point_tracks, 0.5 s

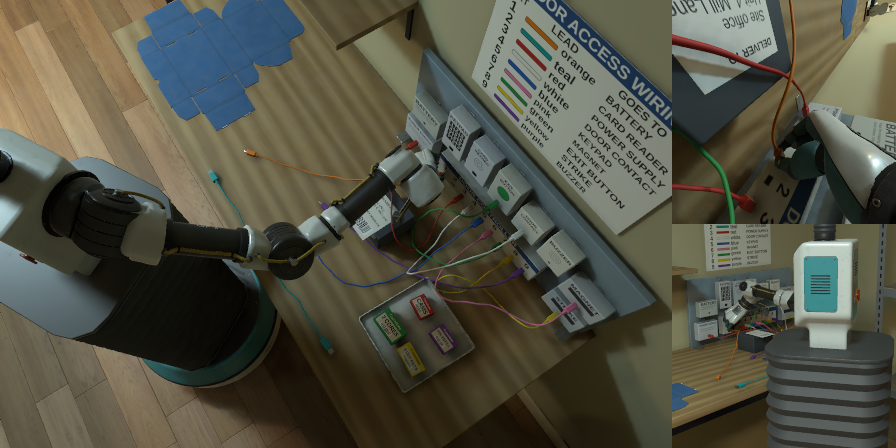R 254 -119 1266, 69 8 72, -52 -64 57, 0, tips 13 38 125, 16 58 126, 7 45 62, -10 43 56, -22 42 51. Base. Camera 1216, -5 -36 -93
0: (408.1, 168.2, 1.179)
1: (438.3, 178.1, 1.260)
2: (433.3, 173.5, 1.272)
3: (0.013, 0.038, 0.125)
4: (0.016, 0.058, 0.126)
5: (0.007, 0.045, 0.062)
6: (-0.010, 0.043, 0.056)
7: (-0.022, 0.042, 0.051)
base: (0.000, 0.000, 0.000)

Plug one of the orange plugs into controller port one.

0: (412.2, 166.2, 1.181)
1: (442.4, 175.7, 1.262)
2: (437.1, 171.4, 1.273)
3: (0.020, 0.076, 0.105)
4: (0.023, 0.022, 0.105)
5: (0.007, 0.045, 0.063)
6: (-0.011, 0.043, 0.056)
